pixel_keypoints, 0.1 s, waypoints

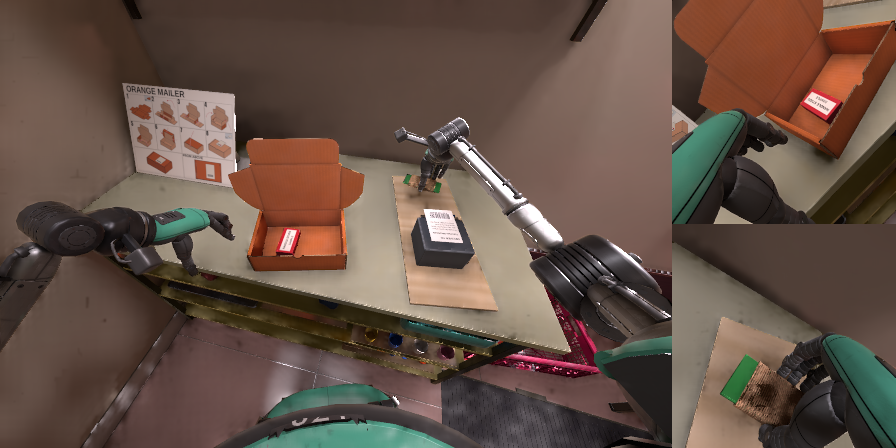R 271 -134 693, 1 66 75, 42 -68 60, 50, tips 15 11 124, 21 76 125, 4 76 125, -13 76 122, -27 73 110. L -261 56 473, 2 61 79, -47 70 -53, 86, tips 15 5 125, 21 -93 128, 4 -99 125, -12 -100 121, -27 -98 106. Base. Head -7 44. Camera 521, 1 -67 -74

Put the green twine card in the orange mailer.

R591386440579450451578432446t500513499i500494499m499497499r501498500l500500500 L344483500355570496395510503t500500500i500495498m500500500r500500500l499499499 B500500500 E502499
